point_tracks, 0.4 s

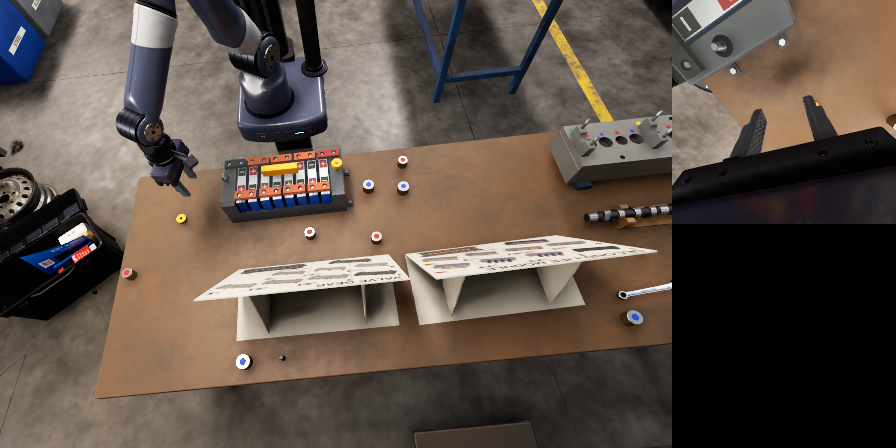R -400 -109 925, 7 44 90, -10 90 -43, 48. Base. Camera 1756, -7 -44 -90
0: (164.4, 155.4, 0.818)
1: (190.8, 172.3, 0.940)
2: (183.7, 193.5, 0.911)
base: (0.000, 0.000, 0.000)

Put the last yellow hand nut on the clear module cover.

0: (149.5, 180.2, 0.865)
1: (172.2, 193.9, 0.987)
2: (173.1, 213.8, 0.957)
